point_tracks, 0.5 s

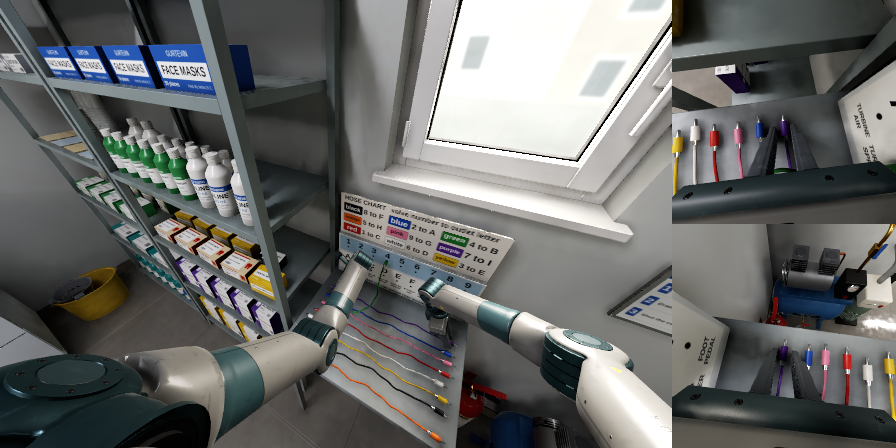R 407 424 814, 39 81 43, -49 58 -66, 25. L 1 284 995, -34 56 75, 49 -58 66, 24. Base. Camera 1672, 0 -79 -61
0: (440.7, 318.7, 0.763)
1: (448.0, 334.0, 0.829)
2: (446.1, 345.4, 0.799)
10: (345.5, 276.6, 0.904)
11: (337.6, 283.2, 1.009)
12: (332.7, 290.9, 0.980)
base: (0.000, 0.000, 0.000)

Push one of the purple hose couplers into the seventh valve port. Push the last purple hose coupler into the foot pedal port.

0: (440.3, 318.7, 0.765)
1: (447.1, 337.1, 0.823)
2: (446.2, 342.2, 0.810)
10: (345.4, 277.0, 0.906)
11: (336.3, 285.6, 1.002)
12: (334.1, 289.0, 0.989)
